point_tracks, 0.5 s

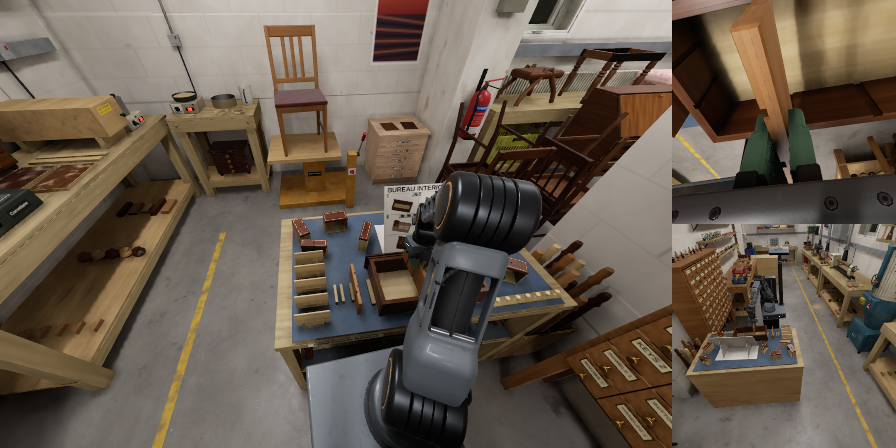R 268 126 743, 2 78 62, 99 -10 10, 12. Base. Head -11 45. Camera 1562, 0 -71 -70
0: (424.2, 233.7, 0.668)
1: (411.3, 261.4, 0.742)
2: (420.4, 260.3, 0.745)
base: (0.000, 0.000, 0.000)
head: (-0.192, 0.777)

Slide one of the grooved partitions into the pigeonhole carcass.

0: (422.3, 238.2, 0.682)
1: (411.4, 264.9, 0.756)
2: (417.1, 264.2, 0.758)
